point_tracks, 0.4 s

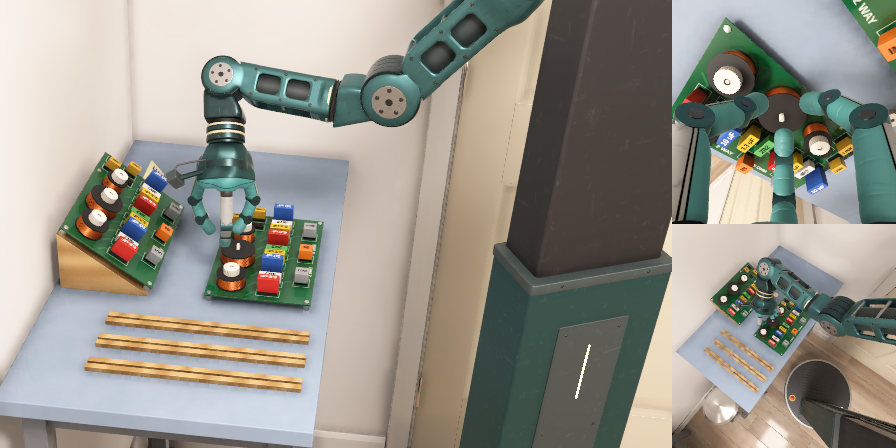R -181 9 1632, -7 85 52, -14 -53 84, 32, tips 0 -24 152, 21 12 153, -21 12 152. Base. Camera 949, 7 -85 -52
0: (224.6, 163.7, 1.569)
1: (224.0, 237.5, 1.610)
2: (222.7, 220.4, 1.653)
3: (0.000, -0.024, 0.152)
4: (0.021, 0.012, 0.153)
5: (-0.021, 0.012, 0.152)
base: (0.000, 0.000, 0.000)

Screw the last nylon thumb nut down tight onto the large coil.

0: (220.6, 153.9, 1.595)
1: (229.9, 224.5, 1.644)
2: (207.0, 212.2, 1.670)
3: (0.000, -0.025, 0.153)
4: (0.022, 0.013, 0.153)
